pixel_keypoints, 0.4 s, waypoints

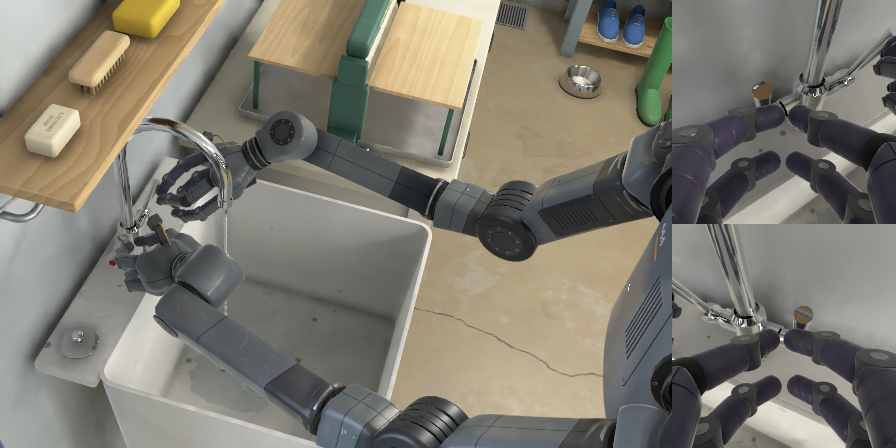R -309 -45 1536, -86 43 27, -15 -73 67, 2, tips 22 -12 176, 22 9 175, -22 12 176, -22 -12 176. L -347 57 1439, -60 -8 79, 74 -44 51, 2, tips 22 12 176, 22 -9 175, -22 -12 176, -22 11 176. Camera 2072, 10 -68 -73

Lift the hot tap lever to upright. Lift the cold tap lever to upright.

R374409498322460496322445499t500500500i500506502m500501500r500500500 L321543500295527499283539497i500495502m500499500r500501500
